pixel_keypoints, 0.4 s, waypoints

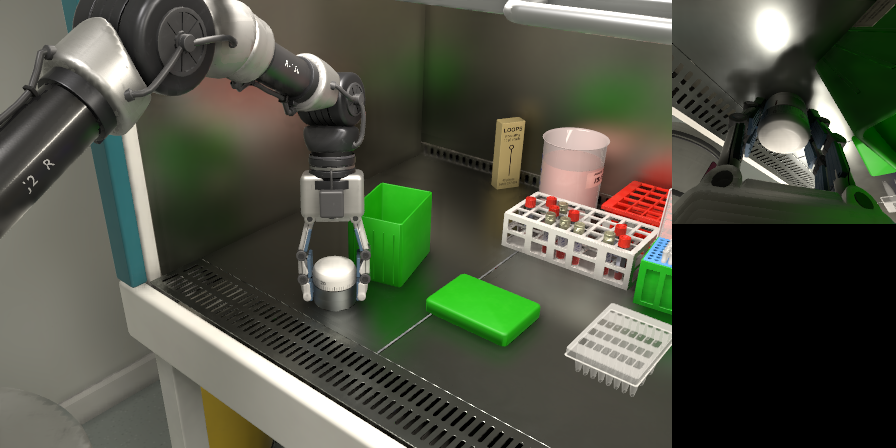R -2 83 991, 2 97 24, 100 -1 -4, 61. Camera 562, -3 -89 -46

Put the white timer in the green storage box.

R515350471497486437545478470
